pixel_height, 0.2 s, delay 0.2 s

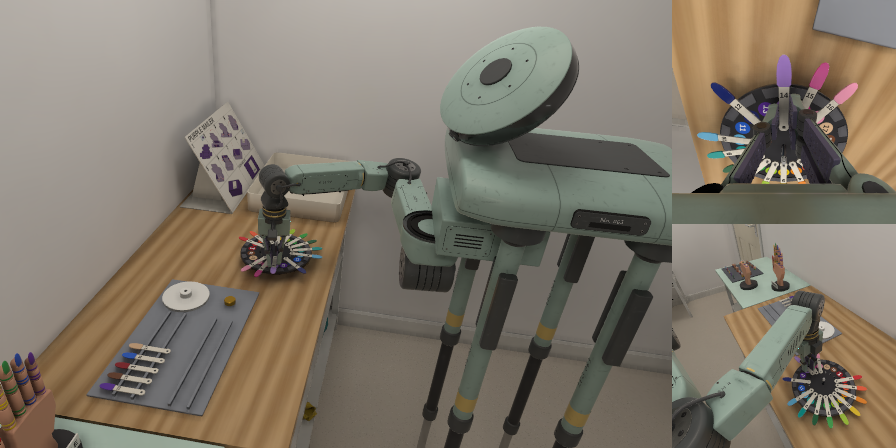R -121 794 1164, 0 100 4, -100 0 -3, 12. Base. Camera 853, 3 50 87, 100 -7 0

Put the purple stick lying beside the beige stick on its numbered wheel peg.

R273259052500500500498 B500500500
